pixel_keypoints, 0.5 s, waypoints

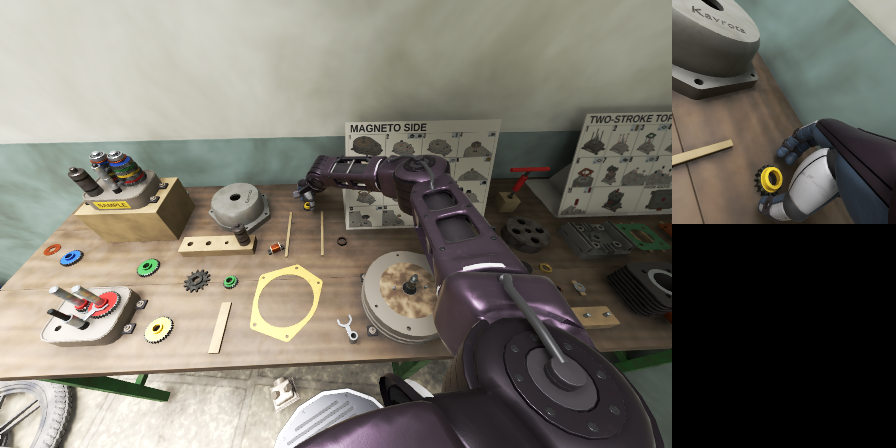R -92 -70 775, 0 66 75, -52 -64 57, 44, tips 13 11 105, 20 68 105, 5 68 105, -8 33 55, -18 32 50. Base. Head -29 49. Camera 561, 0 -66 -75

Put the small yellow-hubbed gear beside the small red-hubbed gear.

R468427515476478517468464510t500502500i500497500m500497500r500500500l500500500 B500500500
